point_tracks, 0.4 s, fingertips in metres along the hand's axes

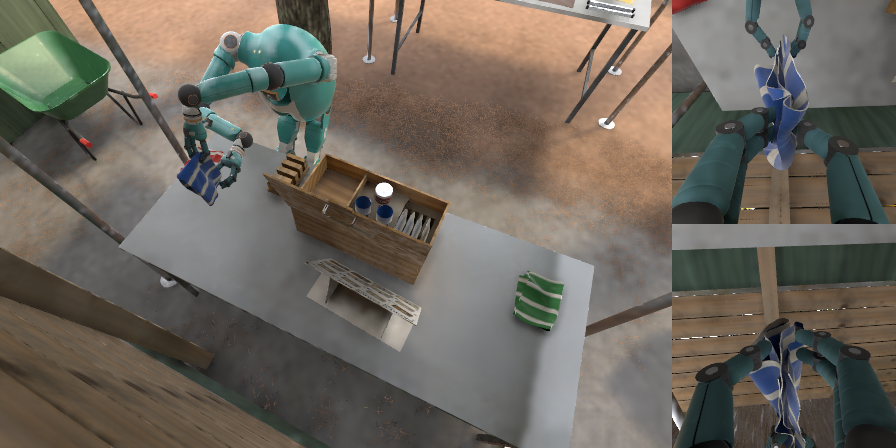R -488 -173 1455, -36 85 -39, 93 30 -21, 26, tips 0 -22 145, 12 20 147, -12 21 147. L -504 -241 1290, -13 75 65, 86 41 -30, 1, tips 0 11 146, 12 -7 147, -12 -7 146. Base. Camera 1382, -3 -49 -87
0: (231.4, 159.0, 1.502)
1: (212.9, 179.9, 1.460)
2: (222.4, 182.9, 1.450)
3 thumb: (0.000, -0.022, 0.145)
4 index: (0.012, 0.020, 0.147)
5 middle: (-0.012, 0.021, 0.147)
10: (193.7, 127.4, 1.212)
11: (200.2, 158.6, 1.286)
12: (196.0, 156.6, 1.293)
13 thumb: (0.000, 0.011, 0.146)
14 index: (0.012, -0.007, 0.147)
15 middle: (-0.012, -0.007, 0.146)
base: (0.000, 0.000, 0.000)

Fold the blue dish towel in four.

0: (230.8, 160.1, 1.501)
1: (212.9, 181.3, 1.458)
2: (221.2, 183.9, 1.450)
3 thumb: (0.000, -0.017, 0.145)
4 index: (0.012, 0.015, 0.147)
5 middle: (-0.012, 0.016, 0.147)
10: (193.7, 127.4, 1.211)
11: (200.1, 158.5, 1.286)
12: (196.0, 156.6, 1.292)
13 thumb: (0.000, -0.006, 0.138)
14 index: (0.012, 0.006, 0.141)
15 middle: (-0.012, 0.005, 0.141)
